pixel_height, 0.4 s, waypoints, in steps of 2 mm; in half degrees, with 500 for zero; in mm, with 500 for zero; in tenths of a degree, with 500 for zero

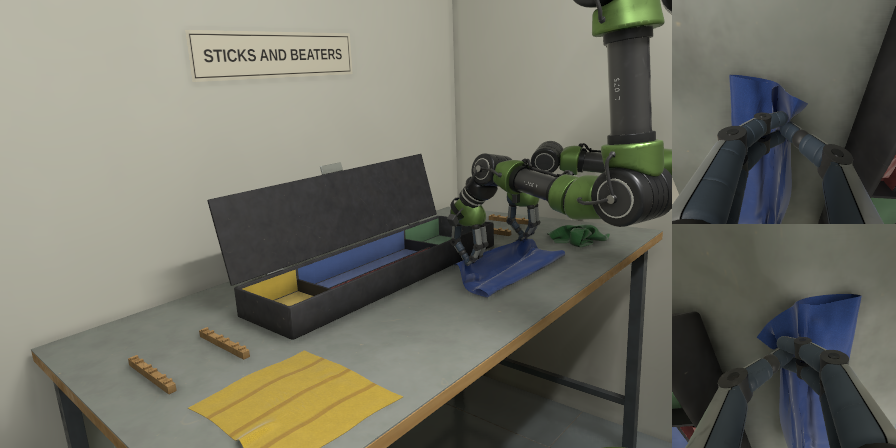R 499 432 1474, 0 100 0, 68 0 -73, 0, tips 0 1 143, 12 1 145, -12 2 145. L 298 422 1275, 0 100 0, -69 0 73, 0, tips 0 4 146, 12 -5 147, -12 -4 147. Base. Camera 1295, -2 24 97, 100 8 0

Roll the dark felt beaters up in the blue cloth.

R526231436500500500501t500523484i500480488m500481489 L475252444500500500500t500470481i500524486m500524486 B500500500
